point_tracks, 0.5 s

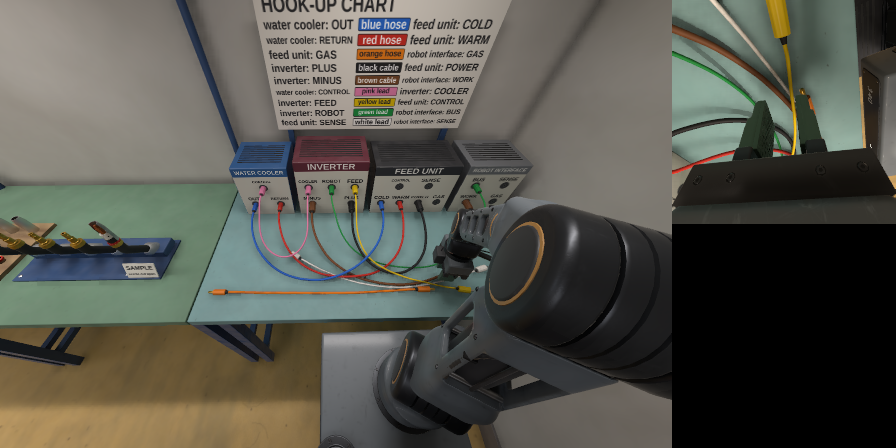R 300 129 612, 7 65 76, -19 76 -63, 26. Base. Camera 628, 0 -65 -76
0: (460.5, 245.2, 0.521)
1: (443.6, 262.9, 0.626)
2: (445.7, 277.9, 0.598)
base: (0.000, 0.000, 0.000)

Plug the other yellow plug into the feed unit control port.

0: (466.4, 254.7, 0.537)
1: (462.9, 271.0, 0.633)
2: (466.6, 286.2, 0.603)
